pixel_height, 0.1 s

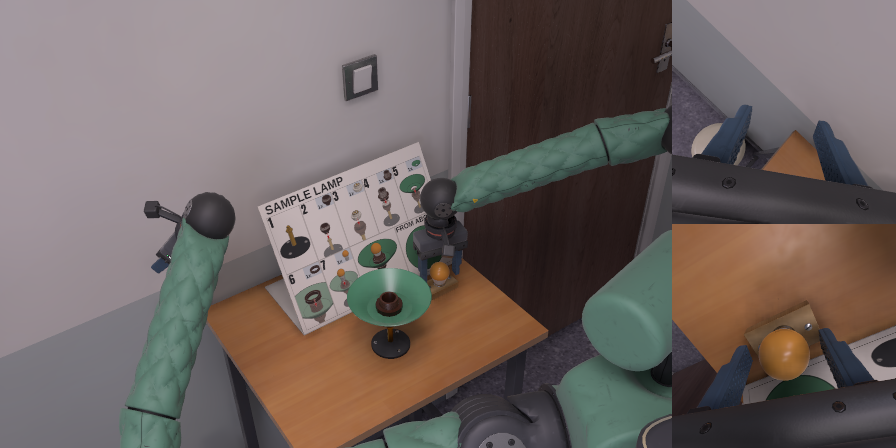R 152 1171 1314, 0 100 0, -95 0 -31, 68. L -393 934 1146, -56 71 42, 46 -15 87, 63. Camera 1220, -4 61 79, 100 7 0

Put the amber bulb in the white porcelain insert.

R439271050500500500460 L168253285
